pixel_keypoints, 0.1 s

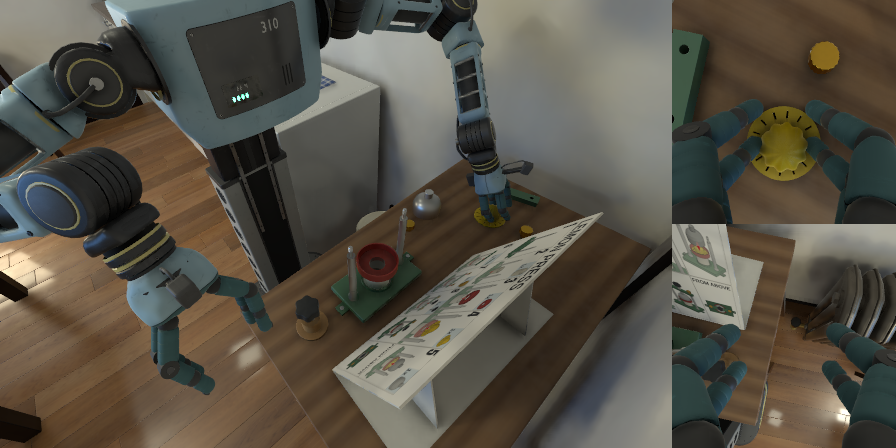R -128 145 370, 46 80 40, -62 60 -50, 69, tips 19 -43 131, 19 42 131, -19 43 131, -19 -42 131. L 420 -36 792, 49 72 49, -42 69 -59, 34, tips 18 25 131, 19 -25 131, -19 -27 131, -19 27 131. Base. Camera 620, -7 -68 -73

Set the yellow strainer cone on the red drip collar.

R325569500420639497363723503t500500500i500501500m500500500r500499500 L650420497660488494662464500t500500500i500500500m500508498r500492498
